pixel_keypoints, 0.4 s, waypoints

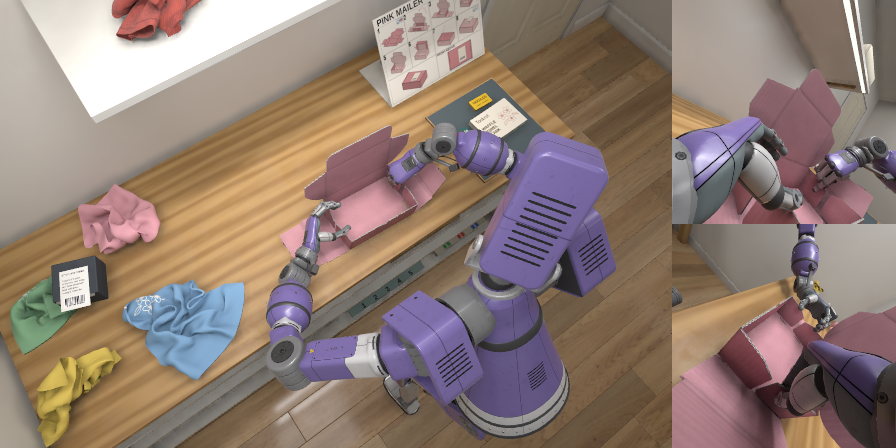R 185 -134 1524, -17 16 97, -82 52 -23, 0, tips 16 41 124, 16 52 126, 6 45 63, -10 43 56. L 15 -19 1428, 85 -36 38, 40 91 -3, 55, tips 17 -13 125, 21 -82 125, 4 -83 125, -12 -83 122. Base. Camera 2212, 2 -40 -92

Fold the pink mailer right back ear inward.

R570418503561432503556437503t504526488i506472485m500500500r500500500 L468512504509509503498470505t494504499i500500500m500500500r500500500 B499500500
